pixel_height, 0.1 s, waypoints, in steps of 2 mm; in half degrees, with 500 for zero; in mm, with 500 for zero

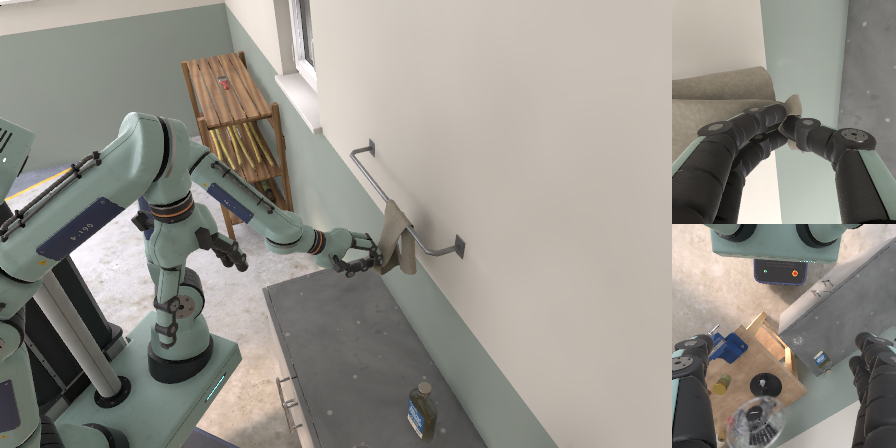R -255 568 529, 0 100 0, 42 0 91, 152, tips 0 -92 177, 15 90 178, -15 90 178. L 47 847 890, 74 62 28, -58 79 -22, 0, tips 0 10 175, 15 -6 177, -15 -6 177. Camera 2023, -4 63 78, 100 6 0

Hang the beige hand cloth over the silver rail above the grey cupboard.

R203294728500500500500 L371259589500500499550t500526501i500471501m500471501
